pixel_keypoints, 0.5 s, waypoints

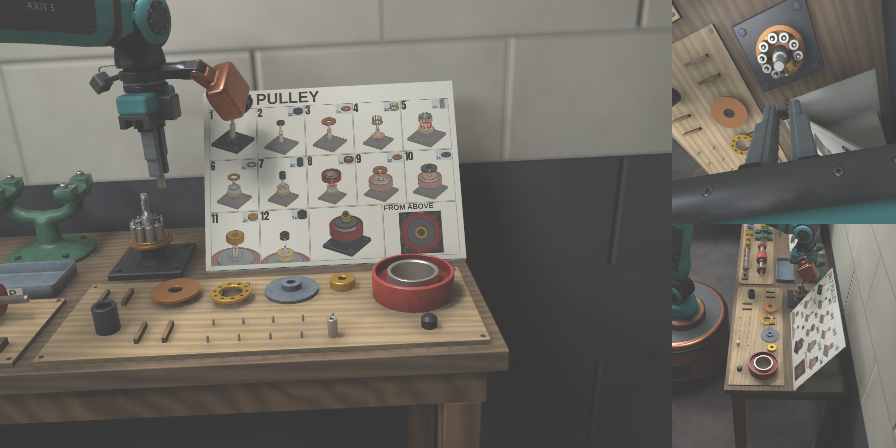R -280 -89 978, 5 93 36, 15 -36 92, 12. Camera 418, -5 -93 -36

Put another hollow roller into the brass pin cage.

R306306511316422516321416505
